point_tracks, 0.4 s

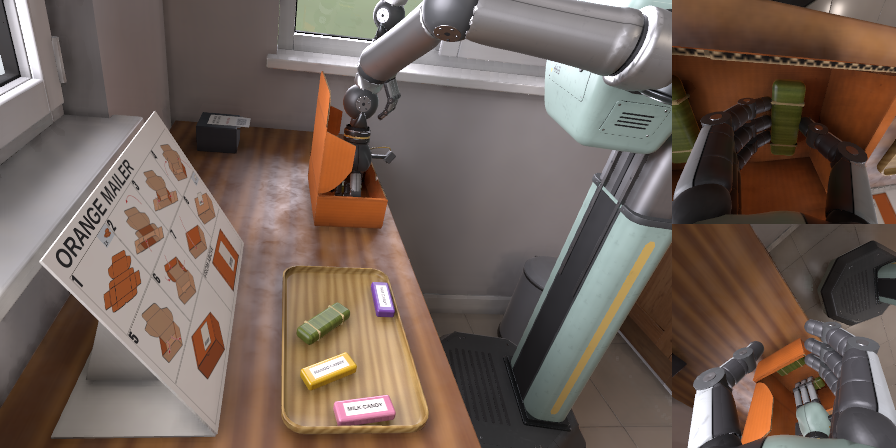R 99 -311 1224, -13 84 52, 90 32 -29, 47, tips 0 -33 145, 23 32 147, 0 32 147, -23 32 146. L 31 -48 1068, -10 93 36, 14 37 -92, 29, tips 0 26 145, 23 -21 147, 0 -21 146, -23 -21 147. Base. Camera 1336, 12 -85 -52
0: (379.7, 61.9, 1.161)
1: (360.2, 104.6, 1.234)
2: (383.3, 110.7, 1.214)
3: (0.000, -0.033, 0.145)
4: (0.023, 0.032, 0.147)
5: (0.000, 0.032, 0.147)
6: (-0.023, 0.032, 0.146)
10: (354.0, 152.5, 1.025)
11: (350.1, 206.2, 1.046)
12: (346.6, 199.4, 1.091)
13: (0.000, 0.026, 0.145)
14: (0.023, -0.021, 0.147)
15: (0.000, -0.021, 0.146)
16: (-0.023, -0.021, 0.147)
base: (0.000, 0.000, 0.000)

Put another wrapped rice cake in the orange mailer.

0: (379.8, 61.9, 1.161)
1: (360.3, 104.6, 1.234)
2: (383.5, 110.7, 1.214)
6: (-0.023, 0.033, 0.146)
10: (354.0, 151.9, 1.025)
11: (350.2, 205.8, 1.044)
12: (346.6, 198.7, 1.091)
13: (0.000, 0.027, 0.145)
14: (0.023, -0.022, 0.147)
15: (0.000, -0.022, 0.146)
16: (-0.023, -0.022, 0.147)
